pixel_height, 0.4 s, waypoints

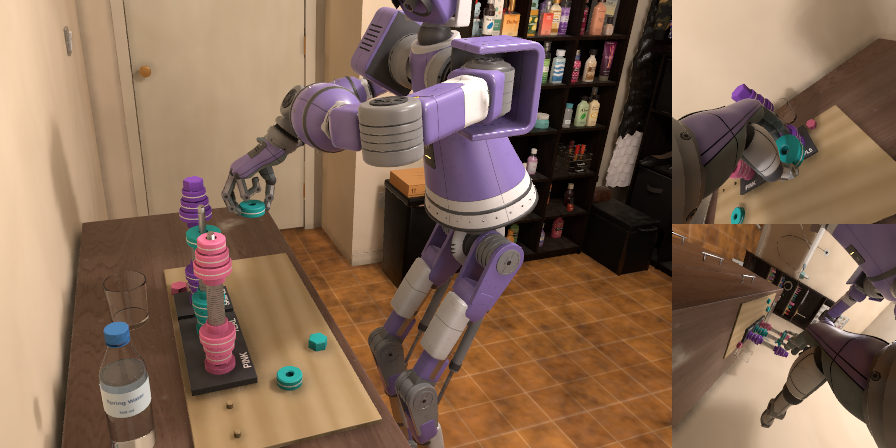R -161 473 1514, -80 15 -59, 59 0 -81, 96, tips 15 -12 123, 21 106 124, 4 106 125, -13 107 122. L -158 464 1076, 0 100 0, 94 0 34, 42, tips 15 -17 124, 24 -74 125, 7 -75 125, -10 -43 56. Base. Camera 677, 1 42 91, 100 -3 0

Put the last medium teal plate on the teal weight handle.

R271144204t500500500r500500500 L237185291500500500485t503472493i499515497m499514496r500500500
